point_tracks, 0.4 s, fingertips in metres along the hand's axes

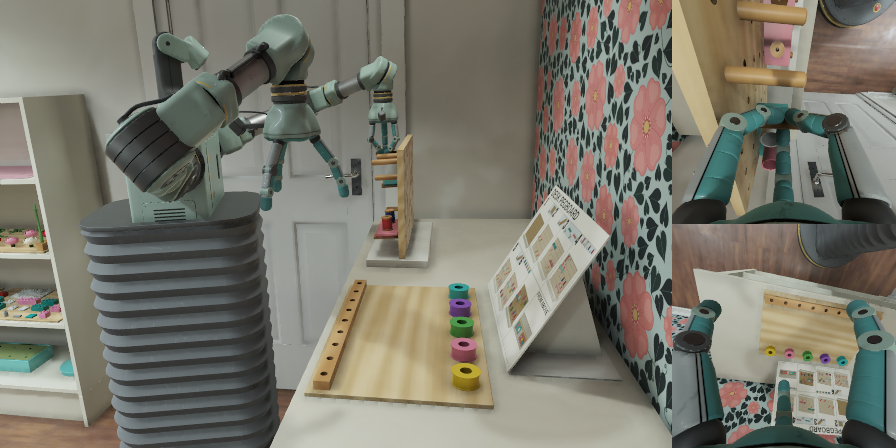R -69 -55 893, 5 96 27, 50 -25 83, 142, tips 0 -82 147, 71 41 147, -71 41 147. L 151 -228 1632, 5 96 26, -92 15 -35, 11, tips 0 10 144, 9 -3 143, -17 -11 148. Base. Camera 530, -5 -96 -26
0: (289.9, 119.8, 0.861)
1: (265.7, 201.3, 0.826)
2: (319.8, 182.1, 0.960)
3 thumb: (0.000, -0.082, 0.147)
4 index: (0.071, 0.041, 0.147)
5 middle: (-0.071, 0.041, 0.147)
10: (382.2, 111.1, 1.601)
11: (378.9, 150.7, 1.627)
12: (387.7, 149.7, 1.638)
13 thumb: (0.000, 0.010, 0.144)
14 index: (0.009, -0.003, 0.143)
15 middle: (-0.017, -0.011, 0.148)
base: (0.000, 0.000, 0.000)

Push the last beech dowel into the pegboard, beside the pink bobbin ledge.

0: (289.8, 119.7, 0.861)
1: (265.6, 201.2, 0.826)
2: (319.7, 182.1, 0.960)
10: (382.2, 111.1, 1.601)
11: (380.5, 150.5, 1.629)
12: (386.1, 149.9, 1.636)
13 thumb: (0.000, 0.007, 0.143)
14 index: (0.005, -0.006, 0.142)
15 middle: (-0.004, -0.003, 0.142)
